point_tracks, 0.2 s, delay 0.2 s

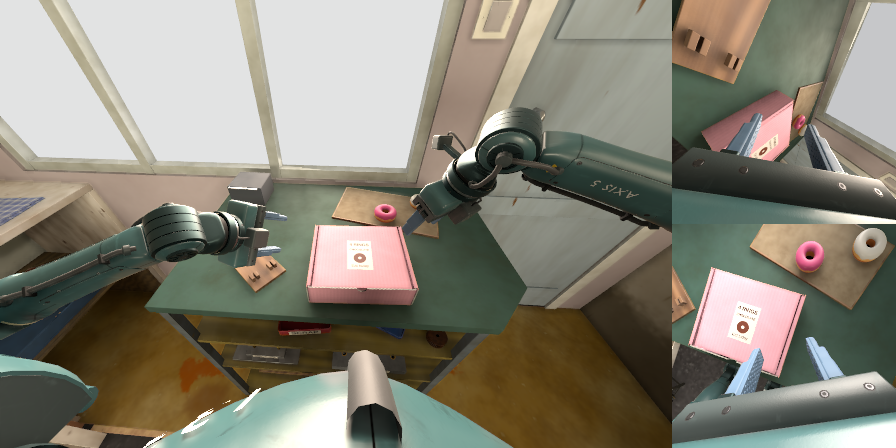R 174 -2 455, -18 47 86, 88 -32 36, 60. L -128 21 489, 41 4 91, 21 -98 -5, 60. Base. Head 6 41. Camera 482, 0 -75 -66
0: (459.7, 185.2, 0.352)
1: (405.7, 228.4, 0.441)
2: (435.0, 215.7, 0.469)
10: (230.2, 232.4, 0.380)
11: (279.8, 214.8, 0.487)
12: (272.6, 250.5, 0.491)
base: (0.000, 0.000, 0.000)
head: (0.113, 0.718)

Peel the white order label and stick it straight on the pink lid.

0: (458.4, 185.5, 0.353)
1: (404.9, 228.4, 0.442)
2: (434.2, 215.8, 0.471)
10: (230.2, 232.4, 0.379)
11: (279.8, 214.8, 0.487)
12: (272.6, 250.5, 0.491)
base: (0.000, 0.000, 0.001)
head: (0.111, 0.718)
